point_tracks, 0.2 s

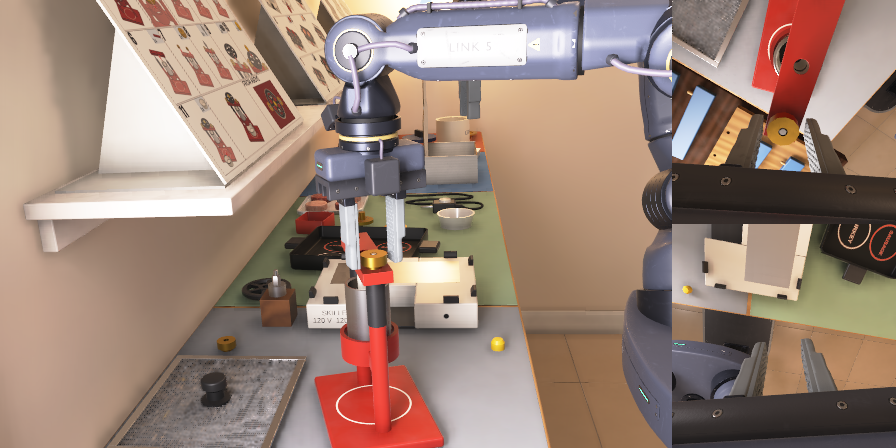R 225 -192 1238, 7 96 28, -11 -28 95, 32. L 42 34 817, 6 96 28, 94 -15 30, 39. Base. Camera 500, -7 -96 -28
0: (467.5, 35.9, 1.204)
1: (473.2, 111.1, 1.213)
2: (464.3, 107.2, 1.263)
10: (367.4, 146.7, 0.784)
11: (397.3, 248.9, 0.826)
12: (347.8, 257.5, 0.808)
base: (0.000, 0.000, 0.000)

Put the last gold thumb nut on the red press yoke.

0: (467.5, 35.8, 1.204)
1: (473.3, 111.1, 1.213)
2: (464.4, 107.2, 1.263)
10: (366.5, 126.6, 0.779)
11: (399.1, 229.6, 0.824)
12: (342.9, 239.0, 0.804)
